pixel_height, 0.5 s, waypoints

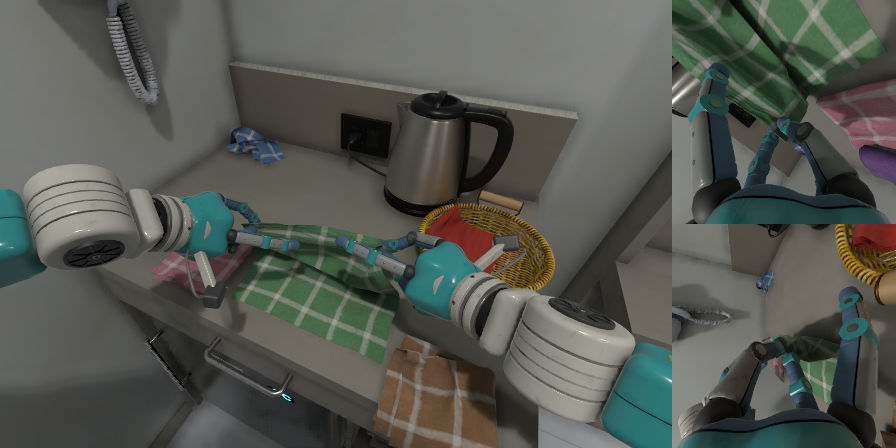R 70 304 292, -49 32 81, -32 80 -50, 0, tips 0 -4 124, 76 0 122, 0 4 127, -75 0 122. L -125 313 342, 41 65 64, -27 76 -60, 0, tips 0 -1 123, 76 0 122, 0 -9 126, -83 0 119. Base. Head 13 41. Camera 533, 0 66 75, 100 0 0

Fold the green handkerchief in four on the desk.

R382272207499488489500t500521486i500500500m500466477r500500500 L243251198512499495500t500486490i500500500m500527482r498500499 B500500500 E501500
